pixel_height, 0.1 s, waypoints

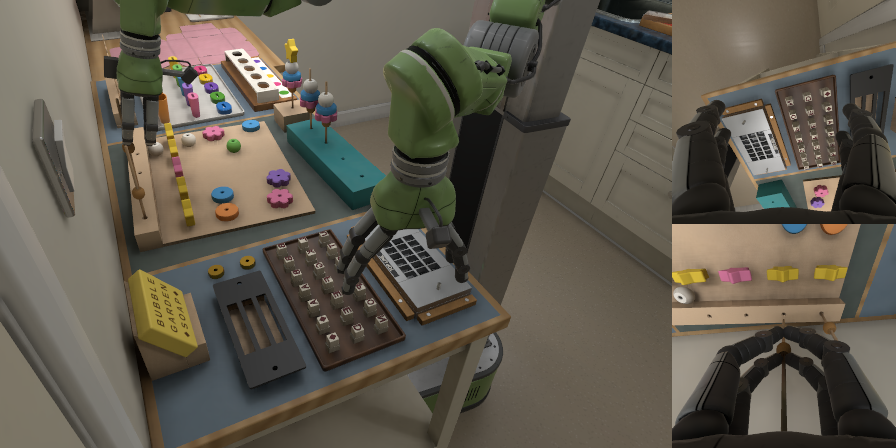R -342 416 741, -23 97 -9, 36 0 -93, 0, tips 18 -7 146, 18 6 146, -18 8 147, -18 -10 147. L 95 429 431, 0 100 0, -99 0 -16, 126, tips 18 74 147, 18 -74 147, -18 -74 147, -18 74 147. Base. Camera 576, 1 64 77, 100 -2 0

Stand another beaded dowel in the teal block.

R155128171500514500500t500502499i500497498m500495498r500506498 L401269147 B500500500
